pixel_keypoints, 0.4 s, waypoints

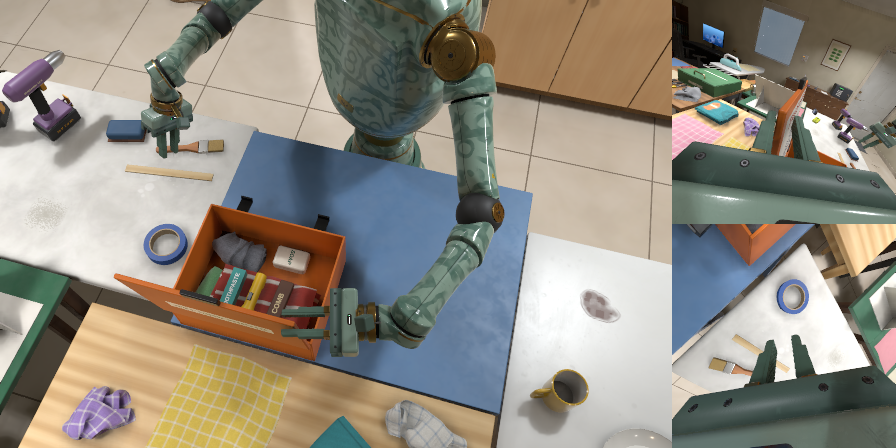R -403 -178 1423, -16 71 69, -65 45 -62, 22. L -82 173 1030, -100 2 5, 0 -93 37, 23. Base. Camera 1368, -2 -48 -88

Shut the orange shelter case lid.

R331326500 L524631508457611509456642508 B500500500
